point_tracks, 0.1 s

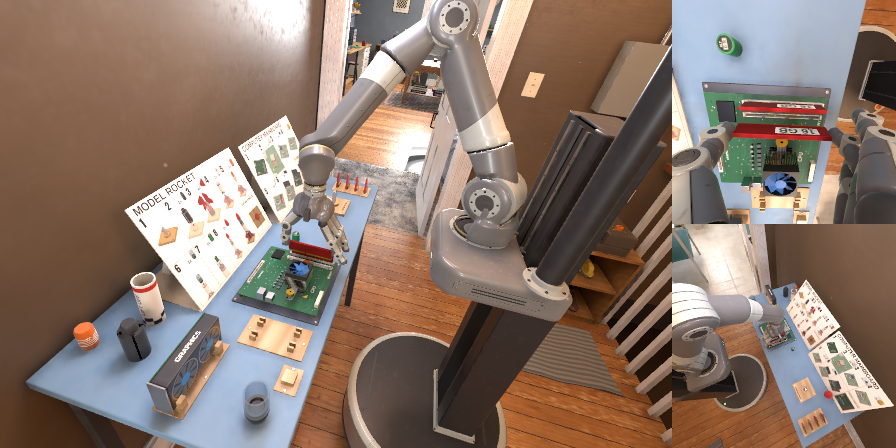R -72 61 941, -9 83 55, 96 21 -16, 126, tips 0 -78 176, 30 97 176, 0 72 179, -30 103 173. Base. Camera 672, 11 -83 -55
0: (312.5, 208.8, 0.875)
1: (286.9, 238.5, 0.953)
2: (334.5, 249.7, 0.929)
3: (0.000, -0.078, 0.176)
4: (0.030, 0.097, 0.176)
5: (0.000, 0.072, 0.179)
6: (-0.030, 0.103, 0.173)
base: (0.000, 0.000, 0.000)

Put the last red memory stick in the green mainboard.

0: (312.2, 214.8, 0.887)
1: (289.2, 244.0, 0.964)
2: (331.3, 254.1, 0.943)
3: (0.000, -0.046, 0.178)
4: (0.030, 0.096, 0.176)
5: (0.000, 0.025, 0.176)
6: (-0.030, 0.108, 0.170)
